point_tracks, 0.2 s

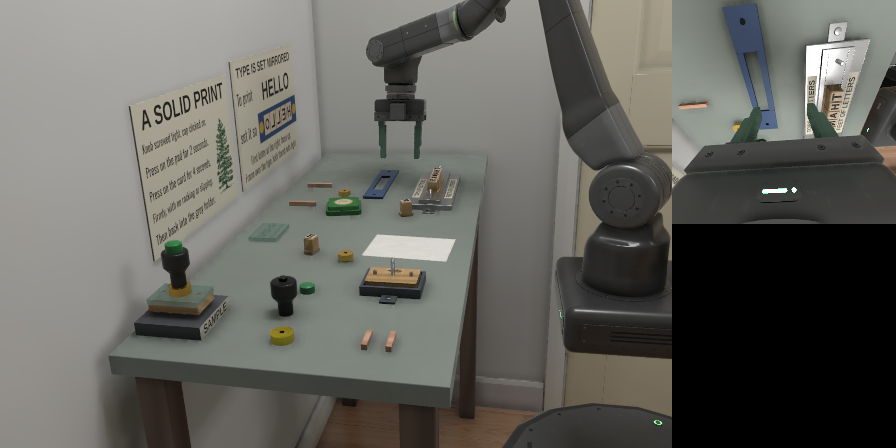R 146 -161 1507, 1 98 22, 97 5 -25, 65. Base. Camera 441, -6 -94 -33
0: (399.6, 98.5, 1.480)
1: (380.6, 151.7, 1.517)
2: (417.8, 152.5, 1.496)
base: (0.000, 0.000, 0.000)

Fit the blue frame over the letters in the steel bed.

0: (382.6, 106.5, 1.481)
1: (365.2, 158.7, 1.529)
2: (401.9, 159.4, 1.508)
